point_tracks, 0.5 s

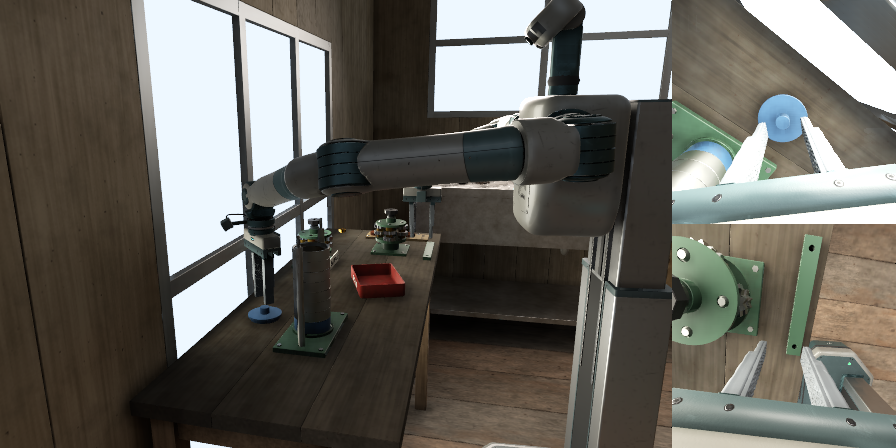R 300 35 1740, 2 98 22, 97 4 -25, 52. L -183 181 1259, 1 97 23, -51 -19 84, 50. Base. Camera 1323, -1 -97 -23
0: (421.3, 199.4, 1.713)
1: (410.3, 232.6, 1.749)
2: (430.9, 233.6, 1.731)
10: (261.1, 248.9, 1.231)
11: (257.9, 290.1, 1.288)
12: (268.6, 298.7, 1.229)
base: (0.000, 0.000, 0.000)

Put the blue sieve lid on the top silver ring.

0: (429.1, 203.9, 1.784)
1: (418.3, 235.7, 1.820)
2: (438.2, 236.6, 1.802)
10: (261.0, 249.0, 1.231)
11: (257.8, 290.2, 1.288)
12: (268.6, 298.8, 1.230)
